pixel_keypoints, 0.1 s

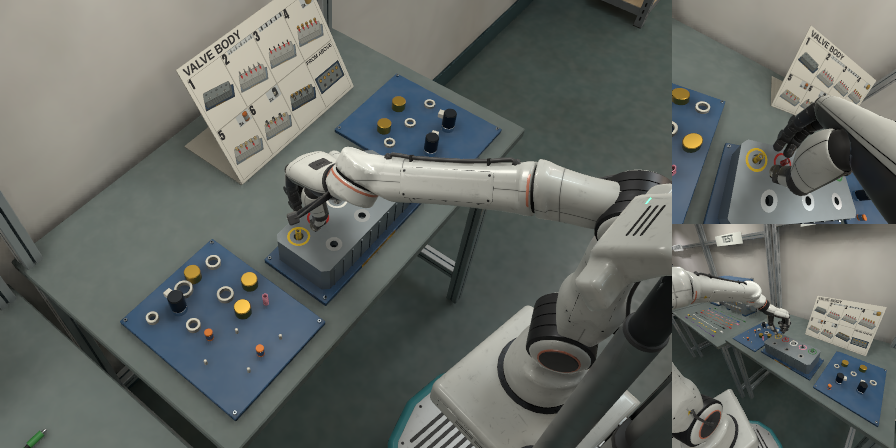R -53 -18 1364, -1 56 83, -50 -72 48, 23, tips 21 45 177, 33 88 178, 9 89 178, -14 57 94, -31 55 84. Base. Camera 1224, 0 -59 -81

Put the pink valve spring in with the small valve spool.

R459447486465514487459492486t500500500i500500500m500500500r500501500 B500500500
